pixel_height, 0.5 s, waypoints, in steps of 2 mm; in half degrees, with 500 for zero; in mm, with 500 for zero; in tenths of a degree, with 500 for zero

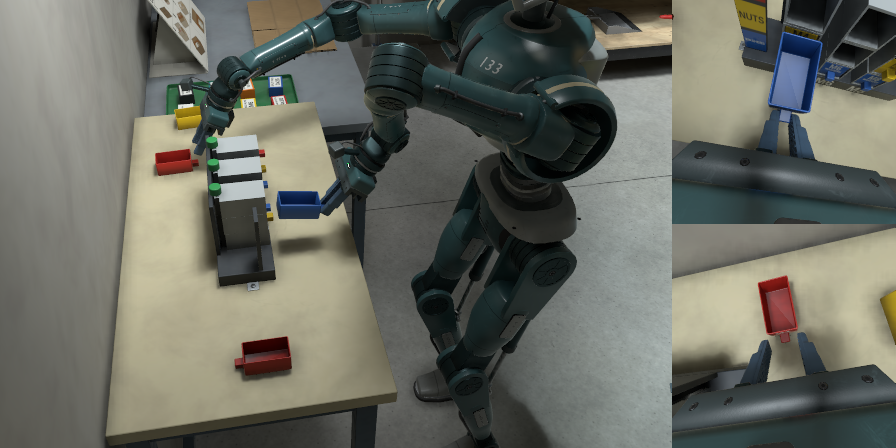R -334 935 1332, -49 87 -12, -23 0 97, 38. L -19 898 1058, -61 79 -11, -18 0 98, 15. Base. Camera 1875, 0 67 74, 100 0 0

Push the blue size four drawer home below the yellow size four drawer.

R198144470 L322224461500501498492 B500500500
